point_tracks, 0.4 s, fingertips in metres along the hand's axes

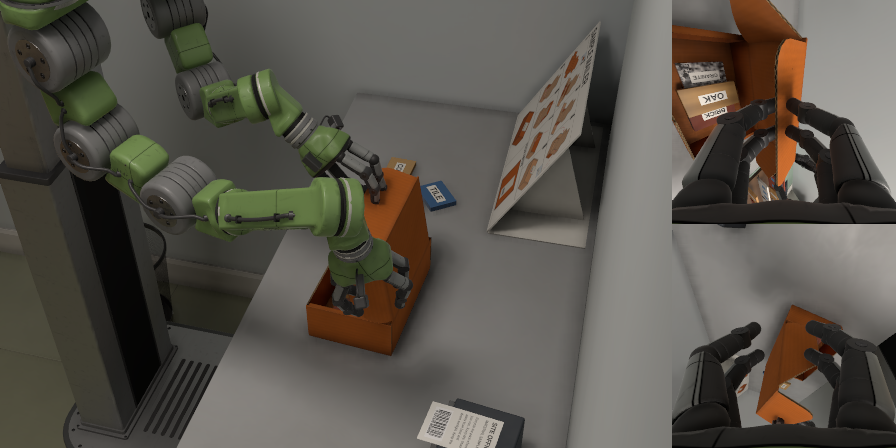R 64 113 1488, 26 54 80, -96 20 18, 49, tips 18 -33 147, 18 32 147, -18 33 147, -18 -33 146. L 64 -51 1625, 75 64 18, 56 -46 -69, 1, tips 19 9 145, 18 -8 146, -18 -9 146, -18 9 146. Base. Camera 1253, -4 -76 -65
0: (357.7, 255.7, 1.391)
1: (397.6, 290.7, 1.482)
2: (354.7, 299.0, 1.494)
3 thumb: (0.018, -0.033, 0.147)
4 index: (0.018, 0.032, 0.147)
5 middle: (-0.018, 0.033, 0.147)
6 ring: (-0.018, -0.033, 0.146)
10: (319.7, 147.1, 1.604)
11: (376.0, 189.9, 1.618)
12: (368.7, 195.9, 1.632)
13 thumb: (0.019, 0.009, 0.145)
14 index: (0.018, -0.008, 0.146)
15 middle: (-0.018, -0.009, 0.146)
16 ring: (-0.018, 0.009, 0.146)
base: (0.000, 0.000, 0.000)

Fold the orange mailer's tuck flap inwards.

0: (358.1, 256.1, 1.392)
1: (398.1, 291.0, 1.482)
2: (355.0, 299.3, 1.494)
5 middle: (-0.018, 0.032, 0.147)
6 ring: (-0.018, -0.032, 0.147)
10: (322.0, 162.2, 1.623)
11: (380.8, 201.9, 1.631)
12: (366.5, 213.1, 1.660)
13 thumb: (0.019, 0.022, 0.146)
14 index: (0.018, -0.020, 0.146)
15 middle: (-0.018, -0.020, 0.146)
16 ring: (-0.018, 0.022, 0.146)
